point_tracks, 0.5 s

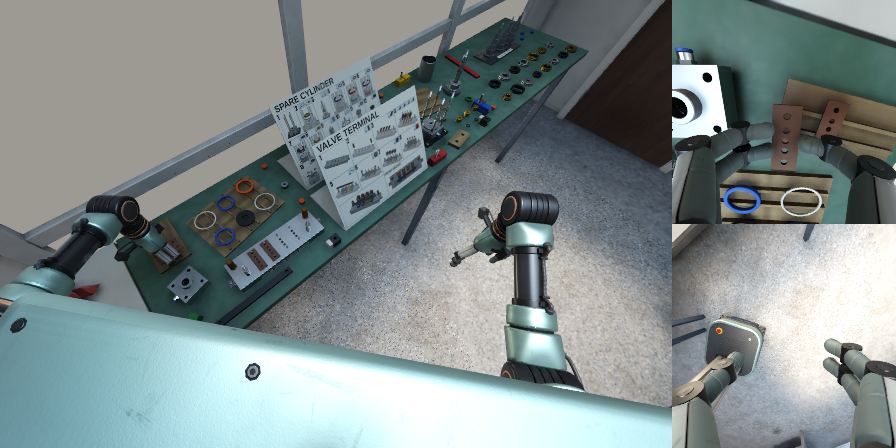R 365 92 716, 0 51 86, 98 -17 10, 88, tips 0 -53 146, 12 52 147, -12 52 147. L -492 90 803, 0 51 86, -80 -52 31, 22, tips 0 22 129, 12 -17 131, -12 -18 130. Base. Camera 788, 0 -51 -86
0: (496.1, 237.0, 0.613)
1: (453.7, 261.6, 0.711)
2: (491.8, 254.3, 0.722)
3: (0.000, -0.053, 0.146)
4: (0.012, 0.052, 0.147)
5: (-0.012, 0.052, 0.147)
10: (144.4, 234.2, 0.700)
11: (164.7, 249.6, 0.809)
12: (173.3, 257.4, 0.796)
13: (0.000, 0.022, 0.129)
14: (0.012, -0.017, 0.131)
15: (-0.012, -0.018, 0.130)
base: (0.000, 0.000, 0.000)

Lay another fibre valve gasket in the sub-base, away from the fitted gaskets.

0: (496.4, 237.0, 0.613)
1: (453.8, 261.7, 0.711)
2: (491.9, 254.4, 0.722)
3: (0.000, -0.054, 0.146)
4: (0.012, 0.051, 0.147)
5: (-0.012, 0.051, 0.147)
10: (150.8, 216.3, 0.645)
11: (171.0, 240.5, 0.746)
12: (181.2, 238.5, 0.750)
13: (0.000, 0.019, 0.128)
14: (0.012, -0.015, 0.130)
15: (-0.012, -0.016, 0.129)
